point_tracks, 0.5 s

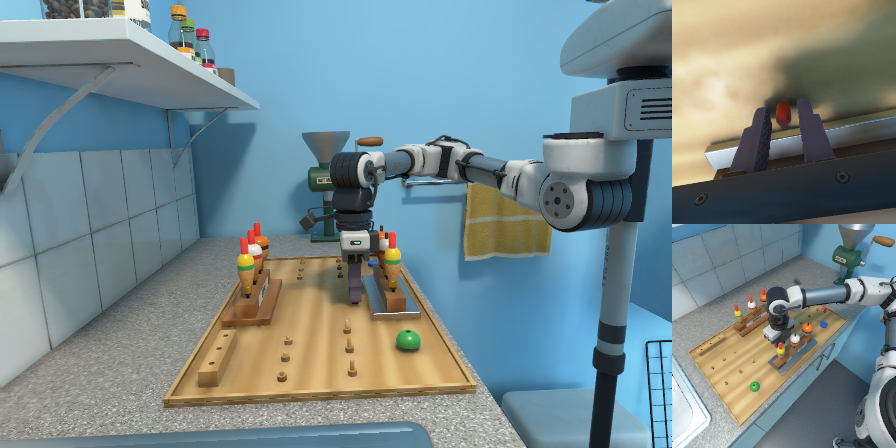R 35 126 788, 3 98 19, -2 -18 98, 25. Base. Camera 299, -3 -98 -19
0: (352.5, 227.4, 0.765)
1: (354.7, 295.2, 0.765)
2: (353.1, 286.8, 0.810)
base: (0.000, 0.000, 0.000)

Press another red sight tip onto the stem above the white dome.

0: (352.3, 219.7, 0.763)
1: (354.1, 285.4, 0.775)
2: (353.3, 281.9, 0.795)
